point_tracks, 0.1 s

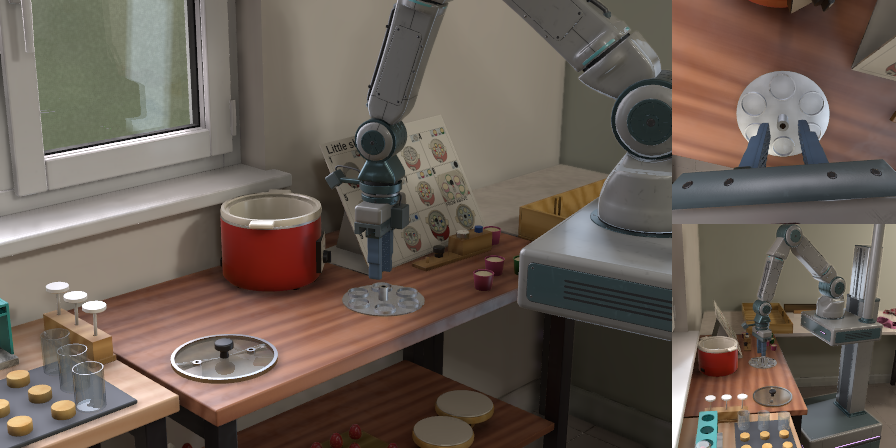R 75 74 1748, 1 95 30, 43 -27 86, 33. Base. Camera 1343, -1 -95 -31
0: (379.8, 198.2, 1.712)
1: (373.3, 271.8, 1.725)
2: (385.6, 262.0, 1.770)
base: (0.000, 0.000, 0.000)

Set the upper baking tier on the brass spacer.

0: (384.0, 203.4, 1.711)
1: (378.0, 277.1, 1.724)
2: (389.2, 267.0, 1.770)
